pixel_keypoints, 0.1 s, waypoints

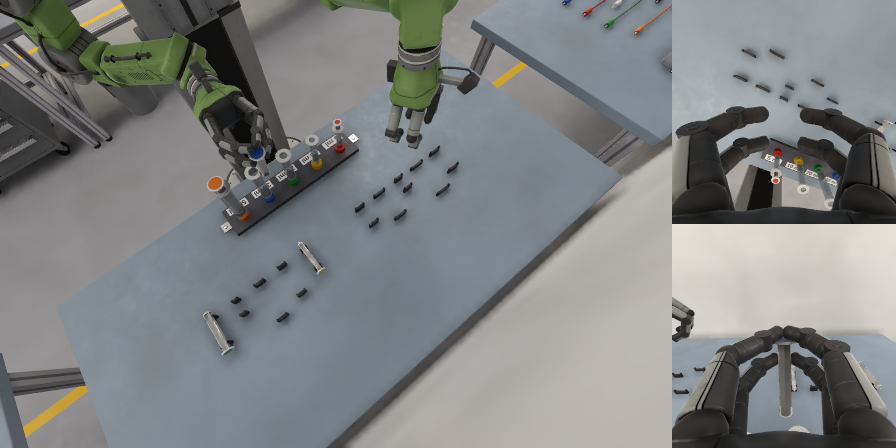R -141 -127 520, 61 75 -25, -79 59 -18, 0, tips 19 -7 145, 18 6 145, -18 14 147, -18 -13 147. L 149 -181 577, 18 43 89, -47 83 -30, 30, tips 18 23 131, 18 -23 131, -18 -24 131, -18 23 130. Base. Camera 675, -7 -37 -93

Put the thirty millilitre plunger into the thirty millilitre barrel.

R370315540406368523396377523t500502500i500498499m500492497r500508497 L580279499572372500580346497t500500500i500499500m500500500r500499500 B500500500
